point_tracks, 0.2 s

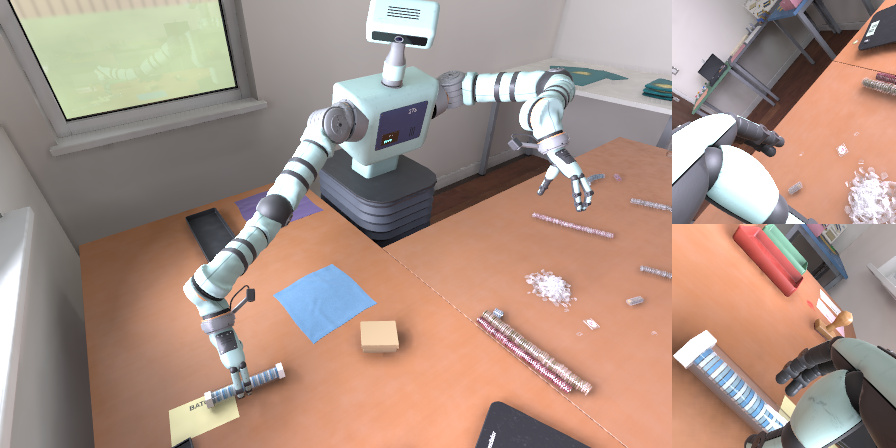R -190 316 747, 8 86 50, 40 44 -81, 49, tips 13 8 105, 18 71 106, 3 68 106. L 524 -58 857, 9 86 51, -47 -42 78, 81, tips 13 10 103, 18 -89 104, 3 -89 105. Base. Camera 714, -5 -82 -57
0: (228.2, 336.6, 0.686)
1: (238.6, 365.3, 0.775)
2: (245.1, 391.5, 0.719)
3: (0.013, 0.008, 0.105)
4: (0.018, 0.071, 0.106)
5: (0.003, 0.068, 0.106)
10: (571.4, 148.9, 0.796)
11: (539.6, 190.6, 0.896)
12: (580.3, 206.2, 0.817)
13: (0.013, 0.010, 0.103)
14: (0.018, -0.089, 0.104)
15: (0.003, -0.089, 0.105)
base: (0.000, 0.000, 0.000)

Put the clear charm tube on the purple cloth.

0: (230.5, 342.1, 0.696)
1: (240.4, 370.2, 0.783)
2: (246.8, 395.6, 0.729)
3: (0.013, 0.009, 0.105)
4: (0.018, 0.071, 0.105)
10: (571.2, 148.6, 0.796)
11: (539.5, 190.4, 0.896)
12: (580.2, 206.0, 0.818)
